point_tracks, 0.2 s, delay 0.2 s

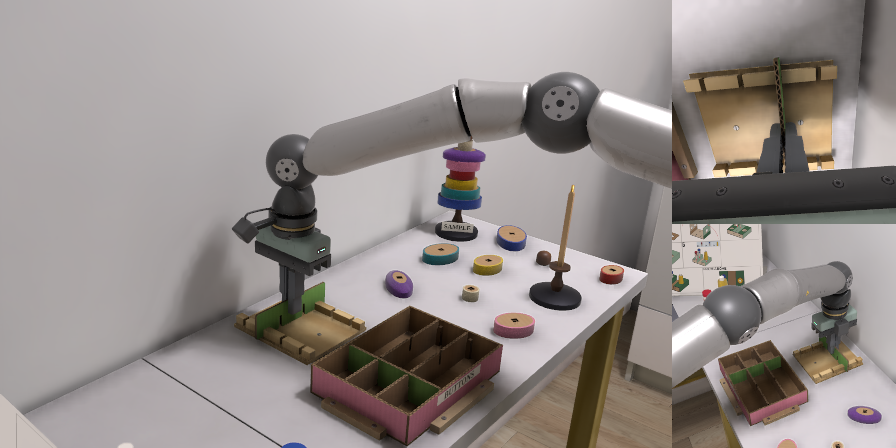R -67 119 1153, -3 92 39, -75 -28 60, 3. Camera 599, 3 -92 -39
0: (291.7, 229.1, 1.106)
1: (296.2, 305.1, 1.146)
2: (285.3, 299.9, 1.160)

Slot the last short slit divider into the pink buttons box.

0: (292.1, 209.1, 1.094)
1: (295.9, 286.3, 1.134)
2: (286.4, 281.8, 1.147)
